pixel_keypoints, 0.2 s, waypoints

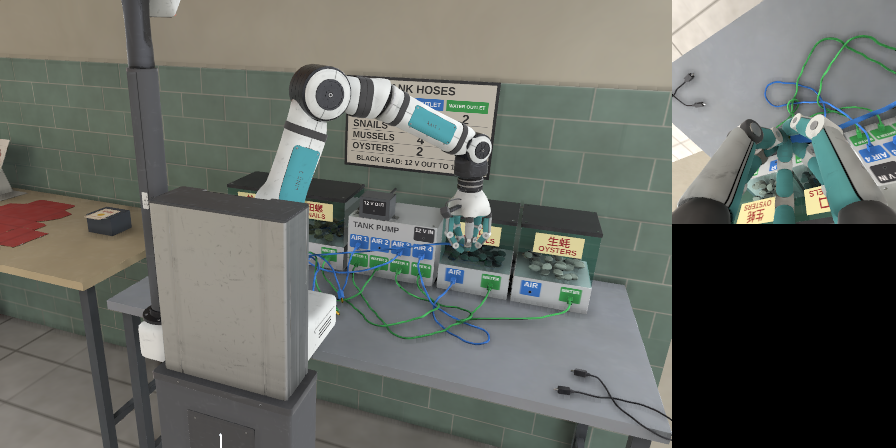R 327 55 1312, 5 93 37, 18 -37 91, 2, tips 0 -6 142, 14 -8 146, 6 14 146, -2 5 142, -11 -3 144. Base. Camera 751, 2 -94 -34

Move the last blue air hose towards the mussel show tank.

R655461484653531488653528483t500506496i484520487m497475486r505486490l517505488 B500500500
